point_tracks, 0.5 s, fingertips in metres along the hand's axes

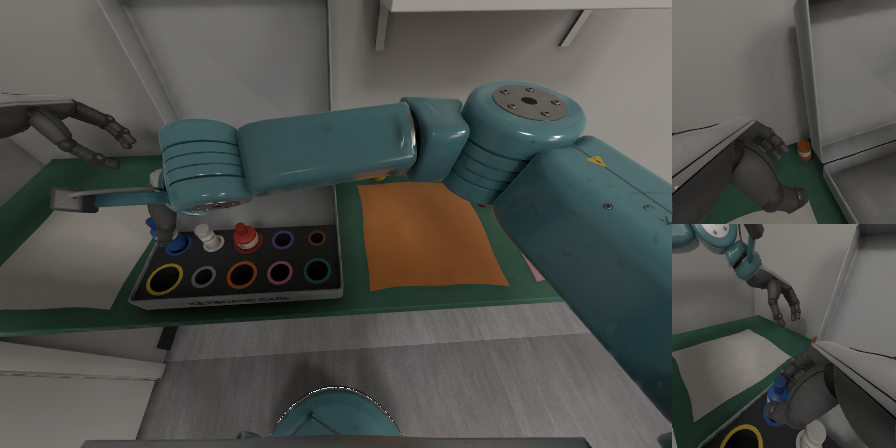R -272 7 352, -51 69 52, -43 -73 53, 24, tips 15 26 124, 21 65 125, 4 65 125. L -395 -133 406, 49 44 75, 17 80 -58, 53, tips 15 -13 124, 21 -81 125, 4 -81 126. Base. Camera 373, 0 -59 -81
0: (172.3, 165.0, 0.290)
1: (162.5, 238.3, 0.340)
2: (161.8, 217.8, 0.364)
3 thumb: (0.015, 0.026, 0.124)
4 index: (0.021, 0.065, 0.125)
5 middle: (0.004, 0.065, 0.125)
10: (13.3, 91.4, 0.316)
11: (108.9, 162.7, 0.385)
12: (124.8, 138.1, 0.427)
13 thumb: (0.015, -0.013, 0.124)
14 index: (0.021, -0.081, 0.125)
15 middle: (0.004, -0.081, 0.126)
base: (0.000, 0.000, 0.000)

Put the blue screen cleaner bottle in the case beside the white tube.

0: (174.7, 168.9, 0.295)
1: (165.3, 237.0, 0.350)
2: (164.8, 223.6, 0.366)
3 thumb: (0.016, 0.037, 0.121)
4 index: (0.021, 0.058, 0.123)
5 middle: (0.004, 0.060, 0.124)
10: (13.4, 91.1, 0.316)
11: (109.0, 162.5, 0.385)
12: (124.9, 137.8, 0.427)
14 index: (0.021, -0.082, 0.125)
